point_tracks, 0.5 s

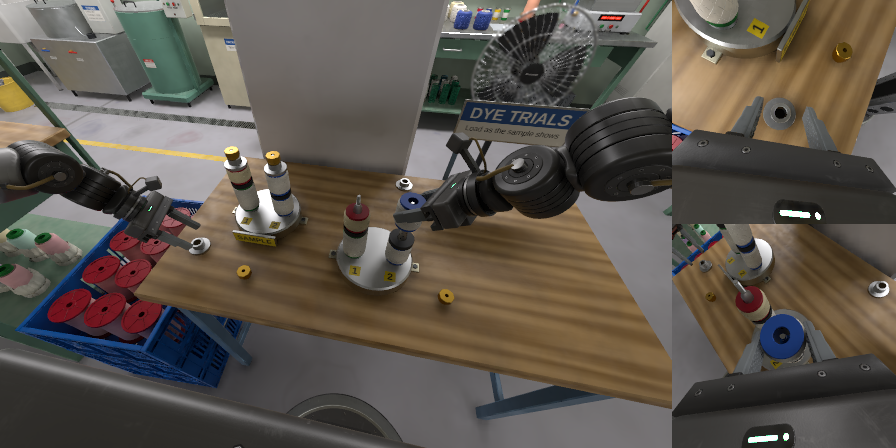R 144 -31 500, -53 10 84, 66 -57 48, 53. L -371 28 646, 61 49 62, 7 75 -66, 56. Base. Head 11 49. Camera 558, 0 -66 -75
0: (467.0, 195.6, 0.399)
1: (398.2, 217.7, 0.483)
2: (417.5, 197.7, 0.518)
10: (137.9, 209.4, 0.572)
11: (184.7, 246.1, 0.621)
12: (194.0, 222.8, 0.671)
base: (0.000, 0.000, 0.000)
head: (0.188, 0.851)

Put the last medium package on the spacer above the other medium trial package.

0: (456.7, 214.8, 0.434)
1: (394.7, 232.4, 0.518)
2: (411.7, 214.1, 0.551)
10: (138.0, 209.3, 0.572)
11: (184.8, 246.0, 0.621)
12: (194.1, 222.6, 0.671)
base: (0.000, 0.000, 0.001)
